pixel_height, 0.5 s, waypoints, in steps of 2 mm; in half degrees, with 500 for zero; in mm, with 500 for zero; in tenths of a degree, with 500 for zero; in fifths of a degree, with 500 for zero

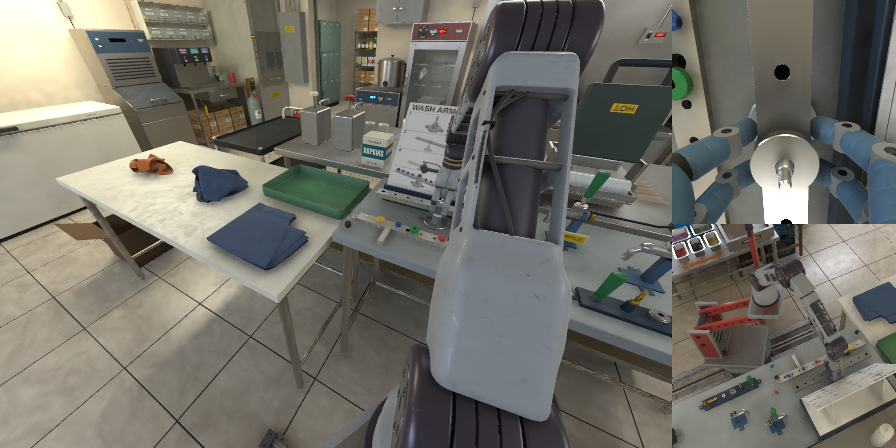R 347 442 681, 1 100 1, 48 -1 88, 38, tips 18 -27 146, 18 27 146, -18 27 146, -18 -26 146. Base. Head -31 37. Camera 1388, 0 60 80, 100 0 0

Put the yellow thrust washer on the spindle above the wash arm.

R439203480500500500503t500499501i500502500m500502501r500498501 B500500500
